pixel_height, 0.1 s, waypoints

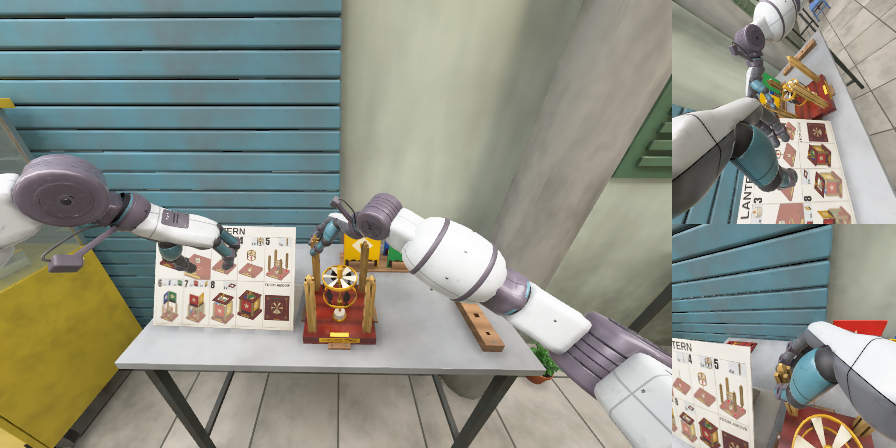R -61 383 562, -64 76 -2, 0 2 100, 17, tips 21 38 153, 34 75 154, 9 76 154. L -287 317 400, -14 92 37, -93 0 -36, 50, tips 21 -23 153, 34 -93 155, 9 -94 155. Base. Head 0 29. Camera 589, 0 48 88, 100 0 0

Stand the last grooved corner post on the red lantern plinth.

R315248198500500500485t501510498i499494498m500496499 L207262271500500500501t500501500 B500500500 E497501
